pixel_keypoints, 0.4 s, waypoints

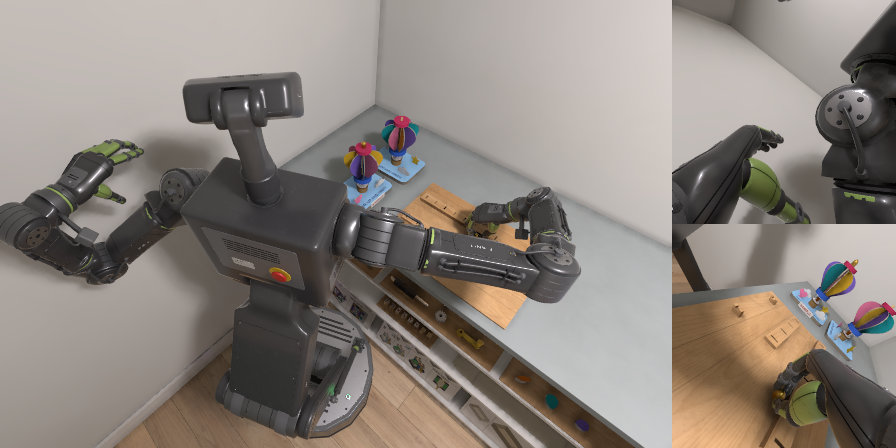R 434 34 1038, 4 60 80, -86 -38 34, 9, tips 15 35 125, 24 58 126, 6 59 125, -10 40 61, -21 39 55. L -459 -107 749, 12 -11 99, -38 91 15, 96, tips 15 12 123, 21 -106 124, 4 -106 125, -13 -107 122, -28 -104 102. Base. Camera 879, -4 -61 -79

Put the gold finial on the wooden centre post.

R653467482644508485638504482t501507498i499495498m500498499r500501498l500500499 L247422500286462499301389500 B500500500
